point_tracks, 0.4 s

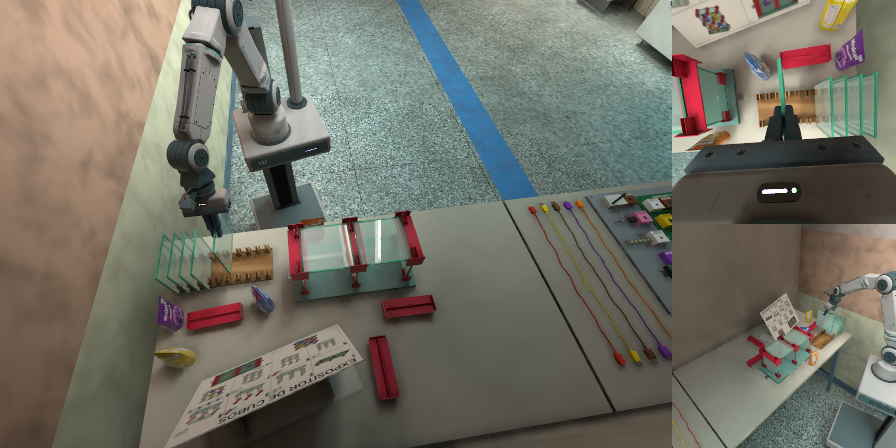R -326 23 825, 5 80 59, -99 12 -7, 4. Base. Camera 1825, -1 -53 -85
0: (201.8, 193.7, 0.753)
1: (220.1, 231.0, 0.826)
2: (211.3, 232.0, 0.824)
base: (0.000, 0.000, 0.000)

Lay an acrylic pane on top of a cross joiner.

0: (236.0, 175.3, 0.701)
1: (251.7, 216.9, 0.773)
2: (243.8, 217.8, 0.772)
